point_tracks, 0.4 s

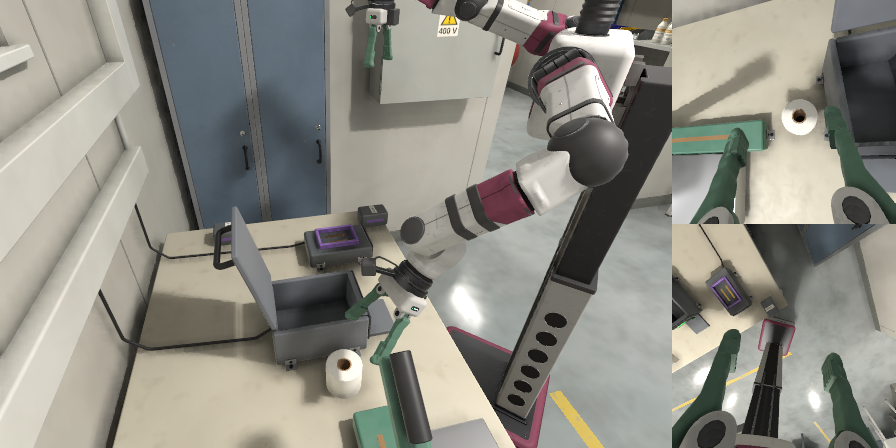R 117 -453 1026, 0 82 57, 54 -48 70, 100. L 54 199 672, -57 78 24, -36 -50 79, 94. Camera 700, 0 -82 -57
0: (380.6, 7.5, 0.958)
1: (367.1, 61.7, 0.984)
2: (387.1, 54.2, 1.068)
10: (406.2, 283.8, 0.643)
11: (352.3, 311.8, 0.717)
12: (379.4, 358.6, 0.627)

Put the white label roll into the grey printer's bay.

0: (380.4, 7.7, 0.959)
1: (366.8, 61.8, 0.985)
2: (386.9, 54.4, 1.069)
10: (408.4, 303.7, 0.665)
11: (357.3, 326.5, 0.745)
12: (382.1, 375.2, 0.656)
